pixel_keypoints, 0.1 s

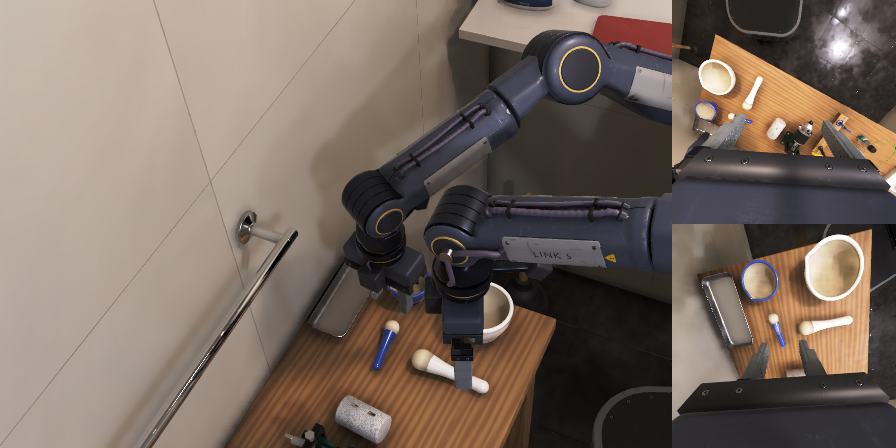R 83 110 1374, 15 61 78, 81 37 -45, 43. L 162 147 1160, 11 65 75, -9 76 -64, 110. Base. Camera 1256, -11 -65 -75

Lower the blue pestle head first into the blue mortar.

R533575513524631511560651515 L625586500 B500500500
